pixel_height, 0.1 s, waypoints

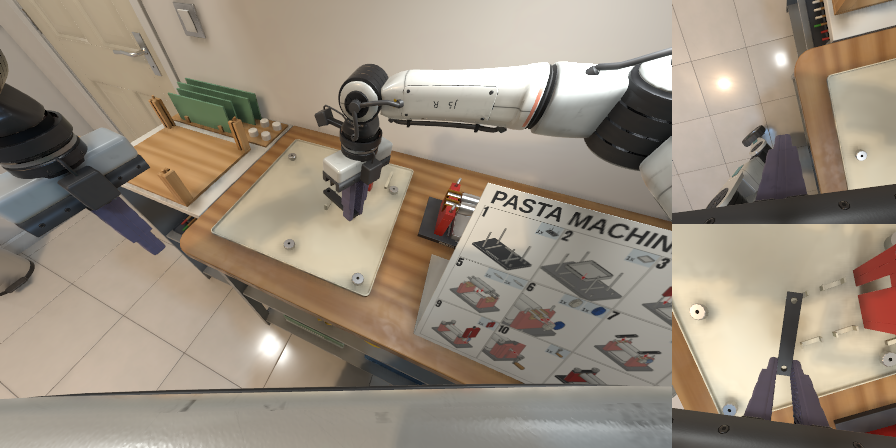R 39 412 350, -1 100 0, 77 0 63, 19. L -296 321 203, 1 100 0, 49 0 87, 0. Base. Camera 488, 0 80 61, 100 0 0

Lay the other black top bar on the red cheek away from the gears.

R378206095500534499481 L151244168500500500500
